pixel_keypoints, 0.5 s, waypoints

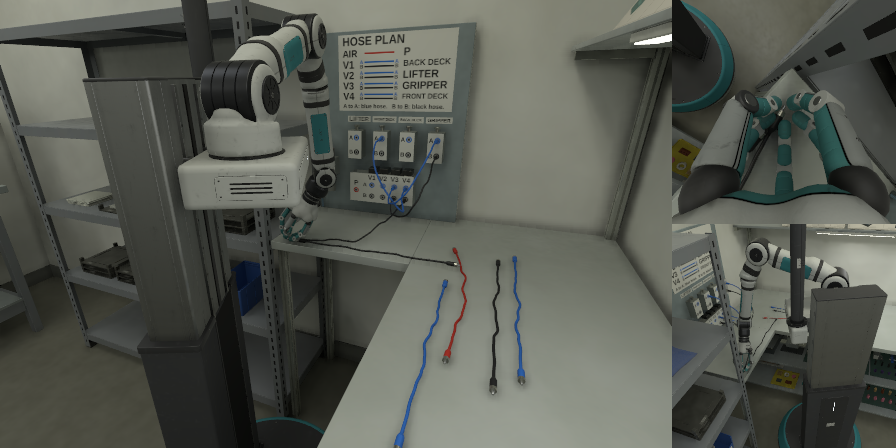R -163 34 1283, -50 76 41, 44 -18 88, 22, tips 0 -18 147, 18 -6 147, 11 15 147, -11 16 147, -18 -7 147. Base. Camera 530, -2 -93 -37

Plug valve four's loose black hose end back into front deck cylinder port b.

R470465494453507502455505487t500510497i487504495m492489495r508488494l513505494 B500500500
